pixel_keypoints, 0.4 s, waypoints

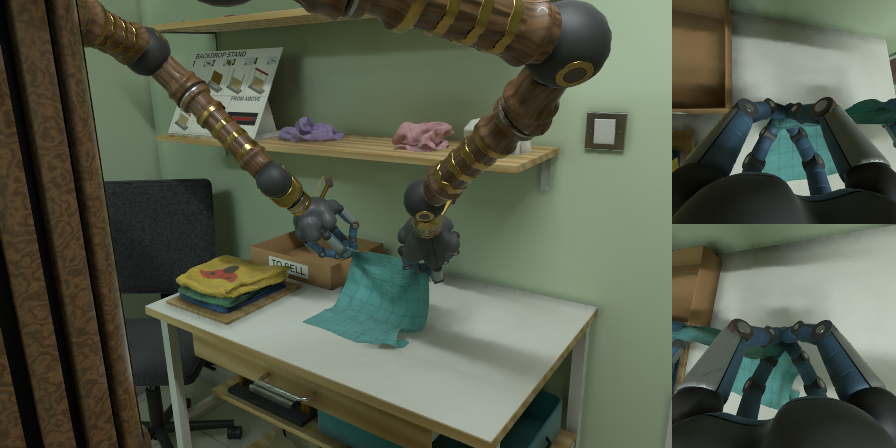R 220 98 1331, 18 51 84, 21 81 -54, 3, tips 0 -12 174, 10 -3 172, 1 10 173, -9 2 173. L 34 65 1472, 63 59 50, 74 -65 -17, 2, tips 0 11 175, 9 1 174, 0 -11 175, -11 -2 175. Base. Camera 617, -4 -96 -28

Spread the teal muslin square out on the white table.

R597521518599550516601559519t500513492i481502487m499479485r520498486 L490493513522527516518532516t500483489i476499483m500526481r524502482 B500500500
